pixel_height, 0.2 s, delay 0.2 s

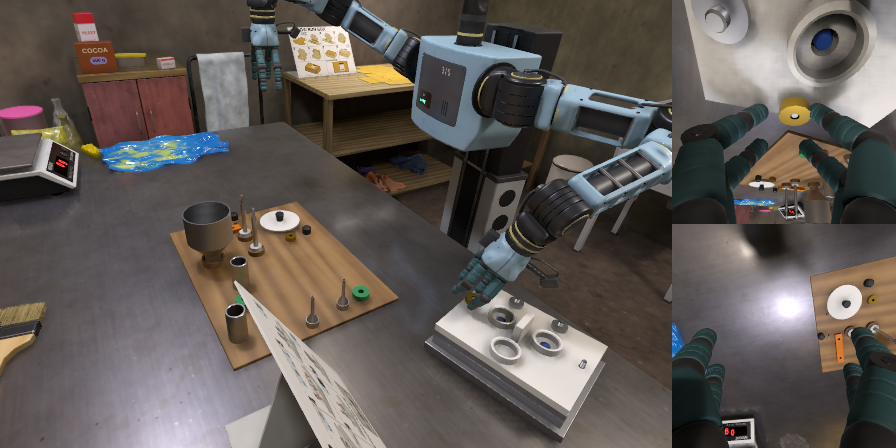R -172 243 1084, 0 100 0, 34 0 -94, 112, tips 19 -66 131, 19 66 131, -19 66 131, -19 -66 131. L 268 490 576, -36 91 21, -51 0 -86, 33, tips 19 28 132, 19 -21 131, -19 -23 132, -19 23 131. Base. Camera 578, 2 53 85, 100 -4 0

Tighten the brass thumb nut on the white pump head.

R265079334500500500500 L459291089501500500494t500492499i500499500m500500500r500500500 B500500500
